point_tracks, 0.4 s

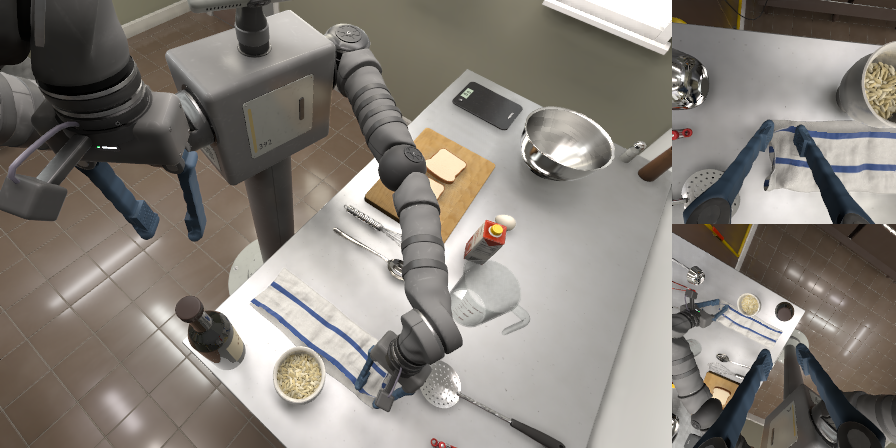R -191 -1 399, -8 57 82, -100 -4 -6, 38. L 72 341 708, -31 69 65, -72 -62 32, 32. Camera 815, 8 -52 -85
0: (127.1, 143.6, 0.301)
1: (195.9, 223.1, 0.401)
2: (144.3, 221.0, 0.398)
10: (395.0, 364.7, 0.629)
11: (360.8, 379.9, 0.716)
12: (379.9, 399.5, 0.699)

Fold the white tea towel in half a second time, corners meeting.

0: (127.6, 143.6, 0.301)
1: (196.2, 223.1, 0.401)
2: (144.7, 220.9, 0.398)
10: (406.8, 353.2, 0.621)
11: (373.5, 368.6, 0.713)
12: (396.5, 386.7, 0.698)
